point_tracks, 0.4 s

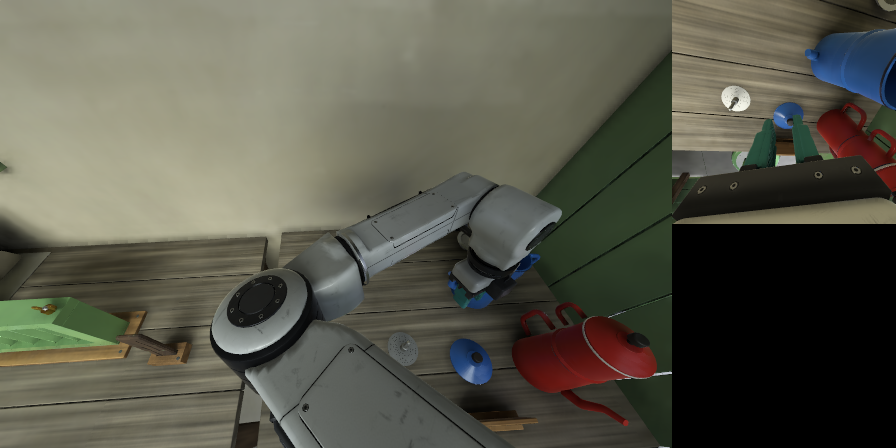R 273 149 464, 15 69 71, 91 -38 18, 26. Base. Head -10 50. Camera 653, 0 -64 -77
0: (486.5, 262.4, 0.378)
1: (457.9, 299.7, 0.460)
2: (475.7, 290.0, 0.468)
base: (0.000, 0.000, 0.000)
head: (-0.174, 0.873)

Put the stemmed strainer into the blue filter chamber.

0: (463.8, 311.9, 0.373)
1: (427.3, 324.7, 0.474)
2: (447.0, 318.5, 0.479)
